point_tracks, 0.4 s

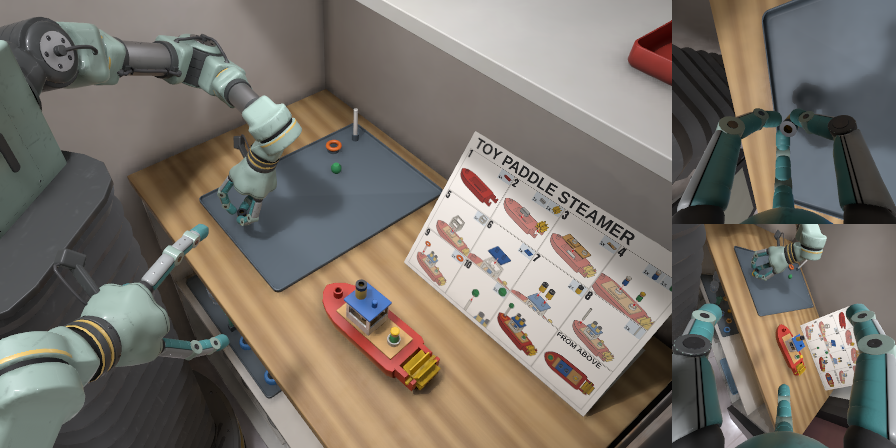R -194 82 678, 28 -23 93, 95 -6 -31, 142, tips 0 -82 147, 71 41 147, -71 41 147. L -204 -27 1142, -40 61 68, 48 -50 72, 15, tips 0 17 146, 10 -6 143, -15 -10 145. Base. Camera 881, -1 -67 -74
0: (116.2, 328.9, 0.567)
1: (125.4, 290.7, 0.703)
2: (237.6, 287.3, 0.653)
3: (0.000, -0.082, 0.147)
4: (0.071, 0.041, 0.147)
5: (-0.071, 0.041, 0.147)
10: (255.1, 171.9, 1.060)
11: (242.9, 206.3, 1.155)
12: (232.7, 214.3, 1.129)
13: (0.000, 0.017, 0.146)
14: (0.010, -0.006, 0.143)
15: (-0.015, -0.010, 0.145)
base: (0.000, 0.000, 0.000)

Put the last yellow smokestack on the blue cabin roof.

0: (116.2, 328.9, 0.567)
1: (125.4, 290.7, 0.703)
2: (237.6, 287.2, 0.653)
10: (255.1, 163.4, 1.042)
11: (240.3, 201.1, 1.131)
12: (234.4, 205.9, 1.116)
13: (0.000, 0.013, 0.144)
14: (0.011, -0.006, 0.143)
15: (-0.013, -0.004, 0.143)
